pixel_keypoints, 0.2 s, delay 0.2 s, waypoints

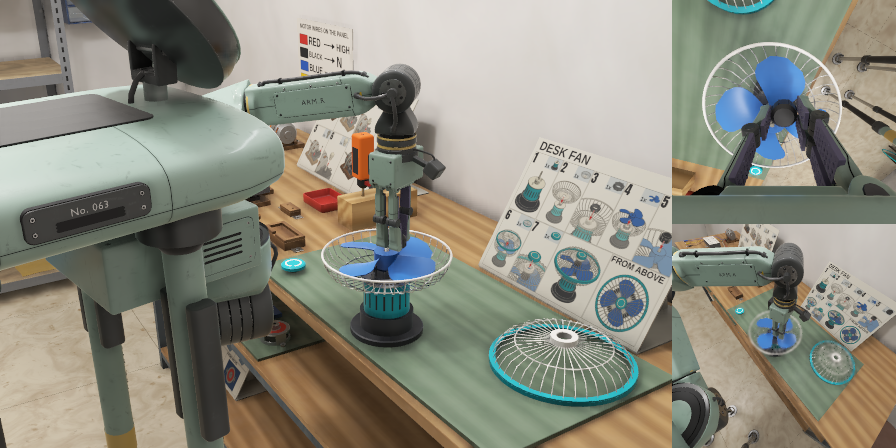R 101 17 1283, 3 93 36, -62 30 -73, 32. Base. Camera 704, -2 -93 -37

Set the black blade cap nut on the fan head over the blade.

R550403524554498522544509527 B500500500
